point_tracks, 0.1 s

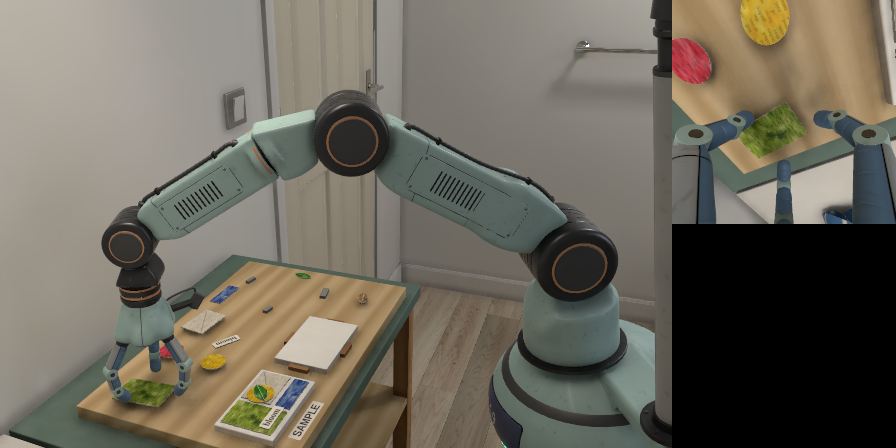R -291 251 1037, 1 92 38, 18 37 -91, 76, tips 0 -46 147, 40 23 146, -40 23 146. Base. Camera 683, -3 -92 -39
0: (143.1, 314.6, 0.992)
1: (154.5, 363.0, 1.081)
2: (149.7, 399.0, 0.993)
3: (0.000, -0.046, 0.147)
4: (0.040, 0.023, 0.146)
5: (-0.040, 0.023, 0.146)
base: (0.000, 0.000, 0.000)

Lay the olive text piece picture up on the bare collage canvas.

0: (143.6, 317.4, 0.993)
1: (154.9, 365.5, 1.083)
2: (150.1, 401.6, 0.995)
